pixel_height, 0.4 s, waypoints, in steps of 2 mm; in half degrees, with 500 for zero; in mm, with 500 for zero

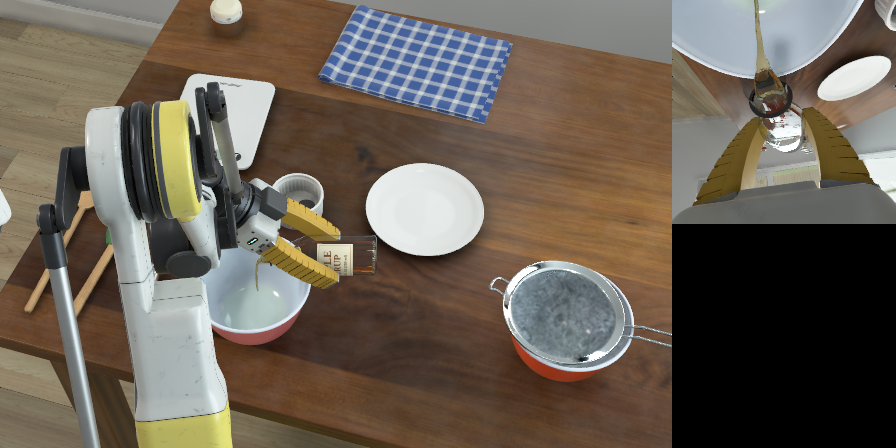R -15 1108 792, 72 69 -2, 3 0 100, 54. Camera 2026, -1 79 61, 100 1 0

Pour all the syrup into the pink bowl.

R328254463499500482490
